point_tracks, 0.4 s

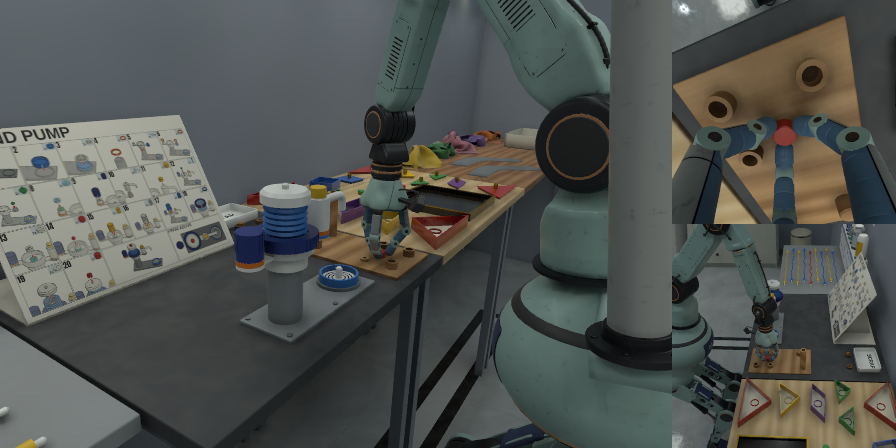R 92 51 976, -3 95 31, -99 1 -13, 19, tips 0 -16 147, 15 9 147, -15 9 147. Base. Camera 376, 4 -95 -31
0: (384.0, 190.8, 0.939)
1: (389.4, 247.7, 0.979)
2: (370.8, 247.9, 0.974)
3: (0.000, -0.016, 0.147)
4: (0.015, 0.009, 0.147)
5: (-0.015, 0.009, 0.147)
base: (0.000, 0.000, 0.000)

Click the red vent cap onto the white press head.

0: (385.3, 166.7, 0.924)
1: (386.3, 225.4, 0.963)
2: (376.3, 225.6, 0.960)
3: (0.000, 0.006, 0.133)
4: (-0.014, -0.007, 0.126)
5: (0.013, -0.008, 0.125)
